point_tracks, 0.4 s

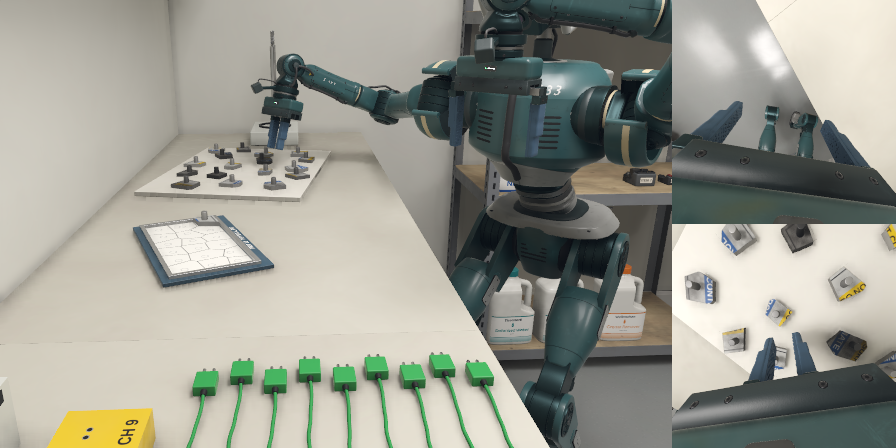R -161 -212 1616, -20 97 11, -71 -22 67, 24. L 228 -119 885, 0 95 32, -75 -21 62, 110. Base. Camera 391, 0 -95 -31
0: (283.2, 98.6, 1.602)
1: (280.1, 144.6, 1.601)
2: (269.5, 142.4, 1.630)
10: (498.3, 56.5, 0.847)
11: (452.3, 136.3, 0.925)
12: (533.9, 147.5, 0.844)
base: (0.000, 0.000, 0.000)

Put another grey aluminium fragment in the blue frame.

0: (295.9, 94.4, 1.721)
1: (294.3, 136.8, 1.712)
2: (281.7, 135.2, 1.734)
10: (498.2, 56.4, 0.847)
11: (452.1, 136.2, 0.925)
12: (533.7, 147.3, 0.844)
